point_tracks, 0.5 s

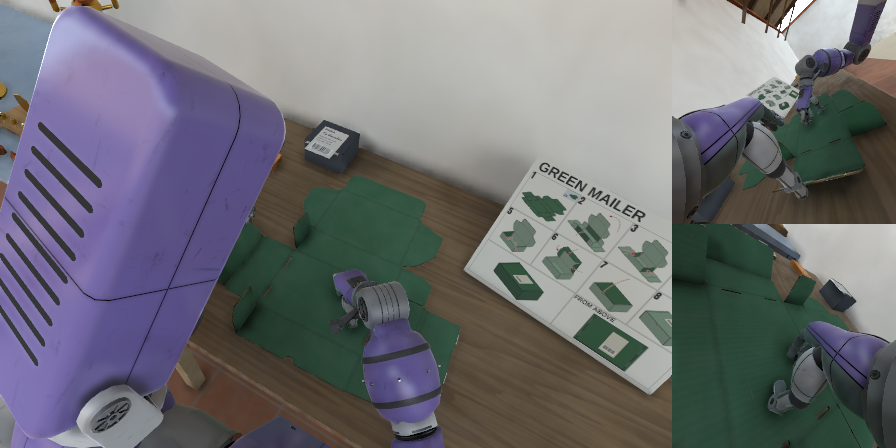R 18 180 879, -6 62 78, -32 -75 57, 25, tips 18 19 106, 16 75 107, 6 44 74, -10 40 66. L -230 -9 850, 40 65 64, -89 12 43, 96, tips 16 11 124, 21 -103 125, 4 -102 126, -13 -99 123. Base. Camera 788, 6 -63 -77
0: (348.1, 277.1, 0.785)
1: (347.0, 314.9, 0.866)
2: (340.0, 296.9, 0.892)
3: (0.018, 0.019, 0.106)
4: (0.016, 0.075, 0.107)
5: (0.006, 0.044, 0.074)
6: (-0.010, 0.040, 0.066)
10: (189.2, 177.5, 0.773)
11: (204.6, 222.3, 0.875)
12: (247.5, 215.4, 0.825)
13: (0.016, 0.011, 0.124)
14: (0.021, -0.103, 0.125)
15: (0.004, -0.102, 0.126)
16: (-0.013, -0.099, 0.123)
base: (0.000, 0.000, 0.000)

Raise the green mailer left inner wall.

0: (347.5, 279.9, 0.793)
1: (346.9, 318.8, 0.871)
2: (339.4, 299.2, 0.900)
3: (0.018, 0.018, 0.107)
4: (0.015, 0.080, 0.111)
5: (0.006, 0.044, 0.075)
10: (196.3, 192.8, 0.801)
11: (211.7, 234.8, 0.903)
12: (252.9, 227.9, 0.850)
13: (0.015, 0.012, 0.123)
14: (0.021, -0.106, 0.124)
15: (0.004, -0.106, 0.125)
16: (-0.013, -0.107, 0.121)
